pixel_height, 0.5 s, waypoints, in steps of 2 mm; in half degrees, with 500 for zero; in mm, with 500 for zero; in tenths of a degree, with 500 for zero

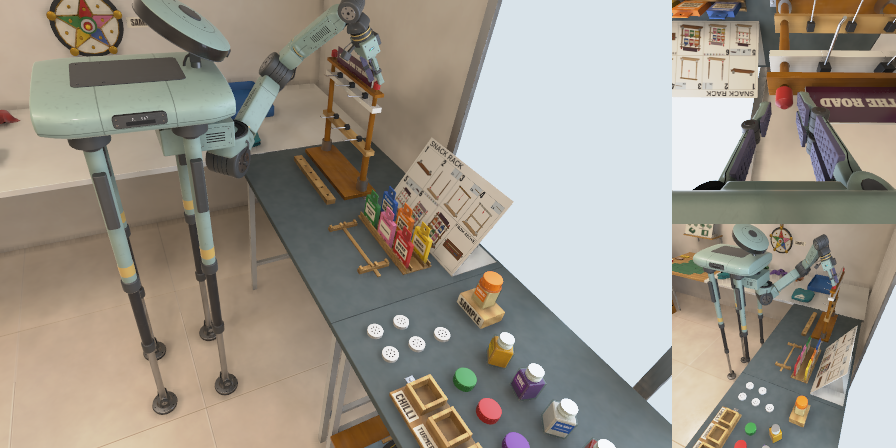R 181 504 1429, 44 87 21, -44 0 90, 33. Base. Camera 1772, 6 62 78, 100 -9 0

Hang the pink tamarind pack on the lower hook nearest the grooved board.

R372080635500501483540
